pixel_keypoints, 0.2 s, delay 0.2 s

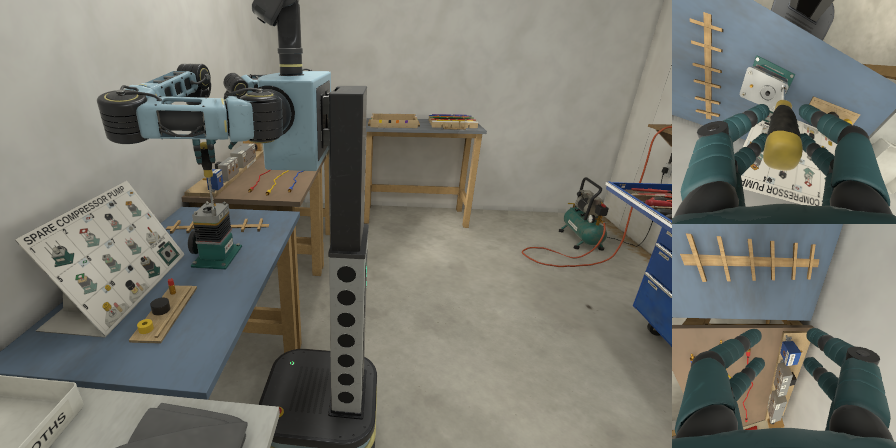R -427 -314 1508, -34 79 51, -94 -27 -21, 46, tips 18 -31 131, 19 31 131, -19 31 131, -19 -31 131. L -382 -197 1163, 1 91 42, 30 40 -87, 30, tips 19 23 131, 19 -23 131, -19 -22 131, -19 23 131. Base. Camera 667, 0 -91 -42

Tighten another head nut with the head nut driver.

R394332500t500500500i500500500m500501500r500499500 L364337501376401514363398488t500500500m500500500r500501500 B500500500
